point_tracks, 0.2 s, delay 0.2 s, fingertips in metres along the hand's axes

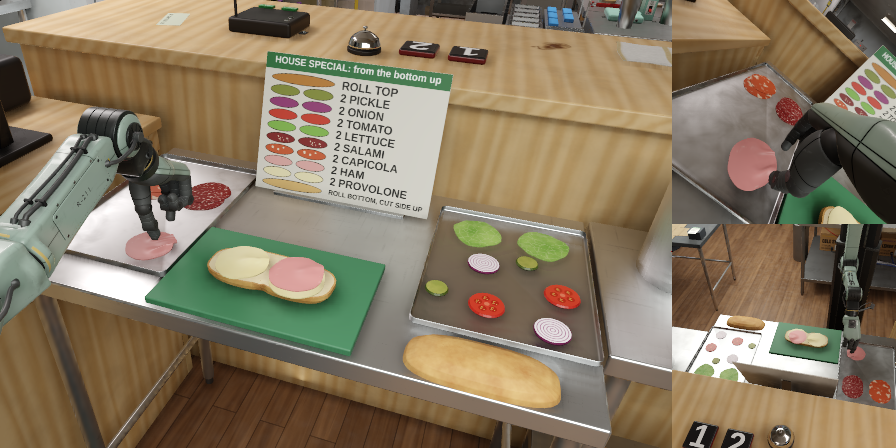R -323 -5 992, -4 84 55, 22 -53 82, 24, tips 19 26 149, 20 86 150, 8 53 90, -13 48 80. Base. Camera 609, 4 -84 -54
0: (151.7, 162.5, 0.926)
1: (155.6, 226.8, 0.973)
2: (167.1, 214.4, 1.010)
3 thumb: (0.019, 0.026, 0.149)
4 index: (0.020, 0.086, 0.150)
5 middle: (0.008, 0.053, 0.090)
6 ring: (-0.013, 0.048, 0.080)
base: (0.000, 0.000, 0.000)

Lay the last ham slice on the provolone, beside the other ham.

0: (151.6, 182.9, 0.946)
1: (155.4, 244.9, 0.993)
2: (166.8, 232.1, 1.030)
5 middle: (0.007, 0.052, 0.090)
6 ring: (-0.014, 0.048, 0.079)
